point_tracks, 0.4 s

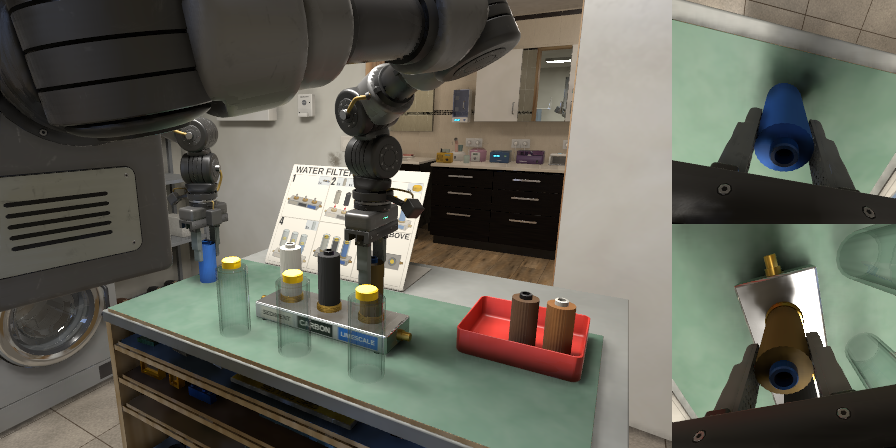R 63 90 799, 1 97 24, -54 20 -82, 41. L -315 72 1104, 1 97 23, 54 -20 82, 41. Base. Camera 402, -1 -97 -23
0: (371.6, 207.4, 0.770)
1: (378.6, 269.0, 0.824)
2: (362.3, 279.2, 0.774)
10: (202.2, 204.2, 1.076)
11: (215.4, 249.3, 1.129)
12: (196.2, 255.7, 1.079)
base: (0.000, 0.000, 0.000)

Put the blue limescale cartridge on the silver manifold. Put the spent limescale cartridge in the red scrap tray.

0: (371.5, 197.1, 0.767)
1: (377.2, 260.5, 0.815)
2: (363.7, 268.4, 0.774)
10: (200.2, 178.3, 1.062)
11: (212.0, 225.7, 1.111)
12: (195.9, 230.1, 1.070)
